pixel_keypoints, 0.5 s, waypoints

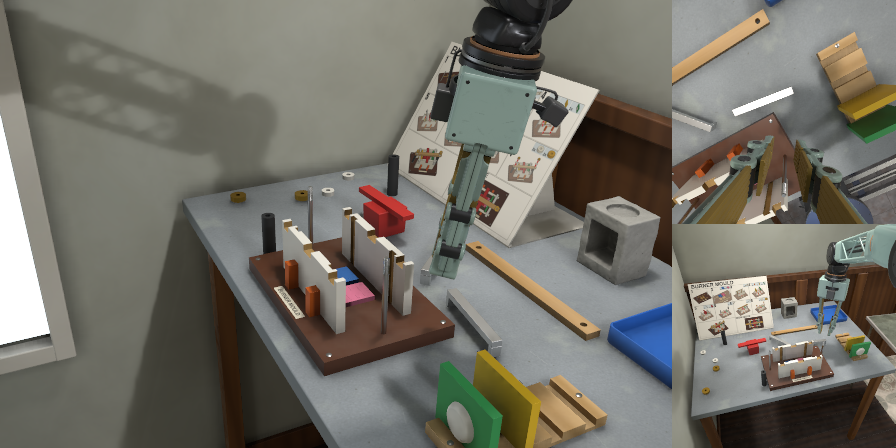R 142 34 859, -16 87 47, -20 44 -88, 32. Base. Camera 571, 0 -89 -45

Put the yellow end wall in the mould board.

R664460386659587391633612401 B500500500
